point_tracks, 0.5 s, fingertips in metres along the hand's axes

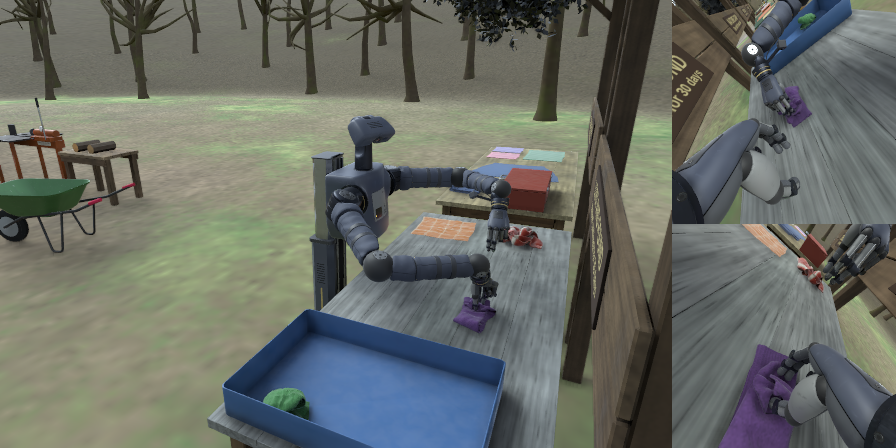R 489 274 1527, 3 93 35, 55 -31 77, 34, tips 15 22 124, 23 71 125, 6 71 125, -10 41 63, -21 39 59. L 591 81 1689, 1 95 33, 34 -31 89, 44, tips 15 -17 124, 24 -76 125, 7 -77 125, -10 -40 66, -21 -40 59. Base. Camera 1616, -2 -94 -34
0: (480.0, 271.5, 1.485)
1: (474.7, 306.3, 1.506)
2: (479.4, 299.3, 1.548)
3 thumb: (0.015, 0.022, 0.124)
4 index: (0.023, 0.071, 0.125)
5 middle: (0.006, 0.071, 0.125)
6 ring: (-0.010, 0.041, 0.063)
7 little: (-0.021, 0.039, 0.059)
10: (493.6, 214.3, 1.650)
11: (490.6, 241.4, 1.718)
12: (490.2, 247.3, 1.661)
13 thumb: (0.015, -0.017, 0.124)
14 index: (0.024, -0.076, 0.125)
15 middle: (0.007, -0.077, 0.125)
16 ring: (-0.010, -0.040, 0.066)
17 little: (-0.021, -0.040, 0.059)
base: (0.000, 0.000, 0.000)

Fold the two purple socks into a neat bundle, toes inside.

0: (479.9, 271.5, 1.485)
1: (474.7, 306.2, 1.507)
2: (479.3, 299.4, 1.547)
3 thumb: (0.015, 0.023, 0.124)
4 index: (0.024, 0.069, 0.125)
5 middle: (0.006, 0.069, 0.125)
6 ring: (-0.010, 0.040, 0.066)
10: (493.6, 214.2, 1.650)
11: (490.6, 241.3, 1.718)
12: (490.2, 247.3, 1.661)
13 thumb: (0.015, -0.017, 0.125)
